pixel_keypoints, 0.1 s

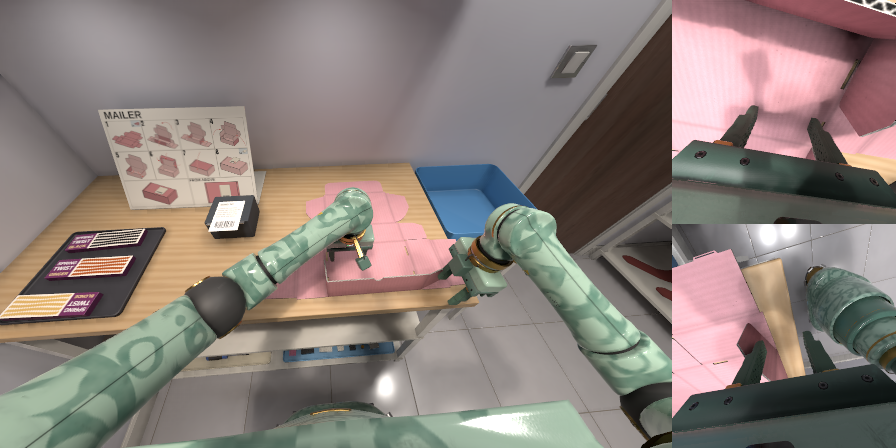R 261 147 527, -19 66 73, 6 75 -66, 52. L 30 87 627, -1 55 83, -100 6 -5, 70. Base. Head -5 49. Camera 544, 0 -66 -75

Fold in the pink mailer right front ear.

R637542522598559531613614504 L512516517494550514525547513 B500500500
